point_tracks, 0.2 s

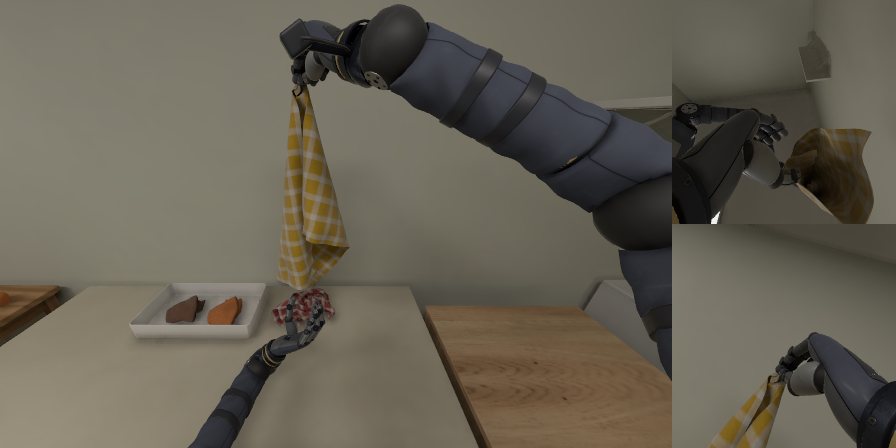R -65 -261 412, -45 13 88, -26 -97 2, 0, tips 13 52 120, 20 56 125, 4 58 126, -13 51 122, -27 53 110. L -82 211 592, 13 -99 2, -96 -12 27, 54, tips 15 -12 125, 21 -81 125, 4 -81 126, -12 -82 122, -27 -84 110. Base. Head 0 25. Camera 1509, 0 -91 -42
0: (327.0, 20.3, 0.306)
1: (301.2, 86.3, 0.412)
2: (298.5, 76.0, 0.413)
3: (0.013, 0.052, 0.120)
4: (0.020, 0.056, 0.125)
5: (0.004, 0.058, 0.126)
6: (-0.013, 0.051, 0.122)
7: (-0.027, 0.053, 0.110)
10: (298.0, 348.4, 0.590)
11: (291.4, 300.0, 0.602)
12: (317.2, 306.1, 0.582)
13: (0.015, -0.012, 0.125)
14: (0.021, -0.081, 0.125)
15: (0.004, -0.081, 0.126)
16: (-0.012, -0.082, 0.122)
17: (-0.027, -0.084, 0.110)
base: (0.000, 0.000, 0.000)
head: (-0.001, 0.438)

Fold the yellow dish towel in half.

0: (327.1, 20.1, 0.306)
1: (301.2, 86.2, 0.412)
2: (298.5, 75.8, 0.412)
3: (0.020, 0.076, 0.104)
4: (0.020, 0.036, 0.115)
5: (0.004, 0.046, 0.120)
7: (-0.028, 0.053, 0.110)
10: (298.7, 343.8, 0.590)
11: (292.2, 295.5, 0.602)
12: (317.9, 301.4, 0.583)
13: (0.015, -0.013, 0.125)
14: (0.021, -0.081, 0.126)
15: (0.004, -0.080, 0.126)
head: (-0.001, 0.439)
